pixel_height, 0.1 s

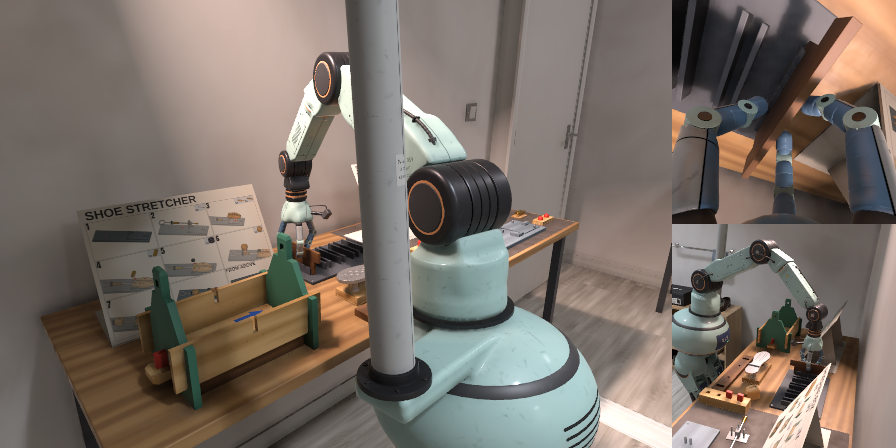R -114 441 1155, -1 100 0, -75 -1 -67, 37, tips 0 -27 146, 23 13 147, -23 13 146. Base. Camera 510, 0 30 95, 100 1 0

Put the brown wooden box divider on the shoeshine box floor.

R297249069500500500490t500505500i495498500m504498500 B500500500
